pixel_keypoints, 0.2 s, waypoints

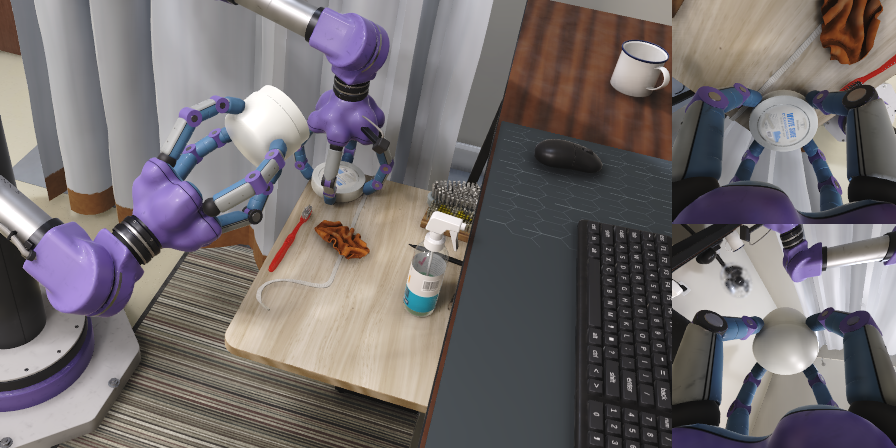R -110 -106 981, 69 -65 32, -39 -71 -59, 86, tips 0 -51 178, 54 0 178, 0 54 178, -51 0 178. L 5 -84 1365, -11 75 65, -26 61 -75, 91, tips 0 55 179, 55 0 178, 0 -56 179, -54 0 178. Camera 849, 10 -75 -65

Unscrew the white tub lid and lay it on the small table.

R348464500432416496401337504t500526490i463503486m505462485r533498487 L509351502494456506508412497t500474491i465503487m499537486r534500488
